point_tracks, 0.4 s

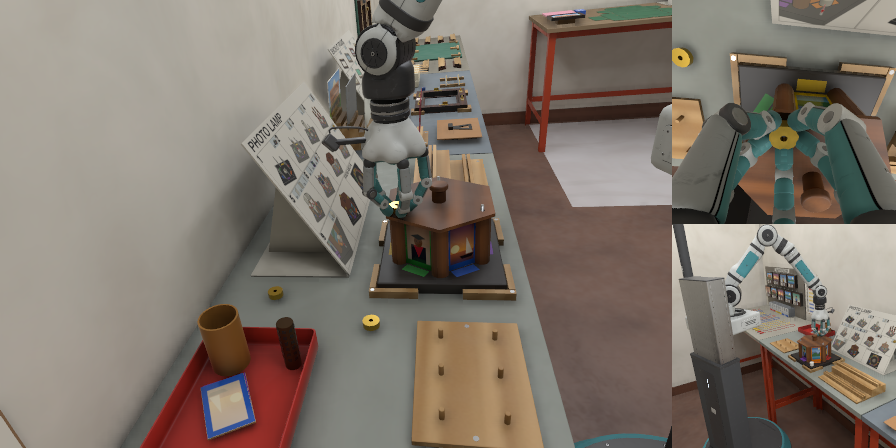R 102 -33 799, 12 87 47, 86 -34 39, 20, tips 0 -18 147, 18 -5 146, 10 15 146, -11 15 146, -18 -6 147. Base. Camera 502, -12 -87 -48
0: (390.9, 134.9, 0.742)
1: (386.2, 207.1, 0.791)
2: (405.2, 199.6, 0.807)
3: (0.000, -0.018, 0.147)
4: (0.018, -0.005, 0.146)
5: (0.010, 0.015, 0.146)
6: (-0.011, 0.015, 0.146)
7: (-0.018, -0.006, 0.147)
base: (0.000, 0.000, 0.000)

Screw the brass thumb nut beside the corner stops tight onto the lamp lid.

0: (390.7, 134.7, 0.741)
1: (383.2, 203.2, 0.803)
2: (408.7, 202.8, 0.793)
3: (0.000, -0.020, 0.146)
4: (0.019, -0.005, 0.146)
5: (0.011, 0.015, 0.146)
6: (-0.012, 0.016, 0.146)
7: (-0.020, -0.006, 0.146)
